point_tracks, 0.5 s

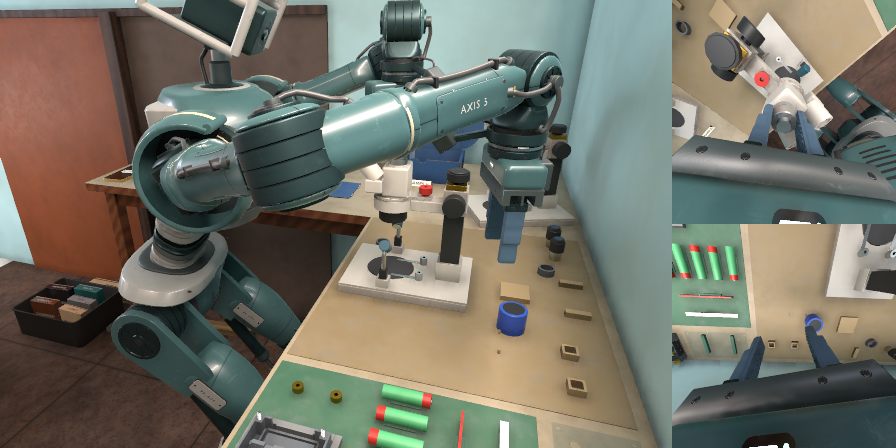R 218 23 618, 1 91 42, 5 -42 91, 58. L 110 -125 810, 2 91 40, -97 12 -21, 31. Base. Camera 472, -1 -91 -41
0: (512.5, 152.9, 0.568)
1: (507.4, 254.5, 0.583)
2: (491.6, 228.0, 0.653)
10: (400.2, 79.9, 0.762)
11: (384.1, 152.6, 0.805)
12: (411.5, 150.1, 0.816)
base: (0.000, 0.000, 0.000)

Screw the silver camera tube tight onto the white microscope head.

0: (512.1, 152.2, 0.568)
1: (507.0, 253.9, 0.583)
2: (491.3, 227.5, 0.653)
10: (399.6, 79.7, 0.764)
11: (379.5, 152.7, 0.805)
12: (414.9, 149.4, 0.819)
